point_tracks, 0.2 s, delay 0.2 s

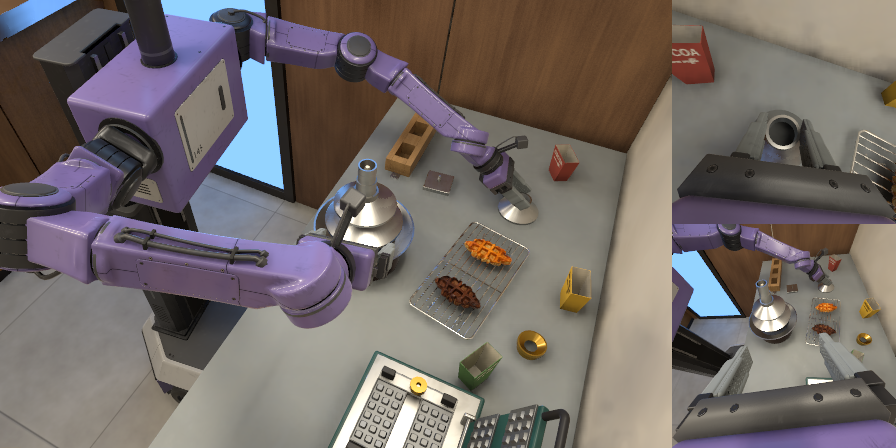R 26 33 750, 27 -15 95, 95 20 -23, 94. L 464 -67 1266, 73 60 34, -29 72 -63, 45. Base. Camera 956, 0 -66 -75
0: (330.6, 264.1, 0.636)
1: (316.4, 237.1, 0.763)
2: (390.9, 253.6, 0.737)
10: (492.0, 165.0, 1.225)
11: (521.4, 204.9, 1.245)
12: (523.0, 187.0, 1.286)
base: (0.000, 0.000, 0.000)

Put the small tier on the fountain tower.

10: (493.4, 158.3, 1.210)
11: (523.0, 197.6, 1.233)
12: (524.6, 182.4, 1.268)
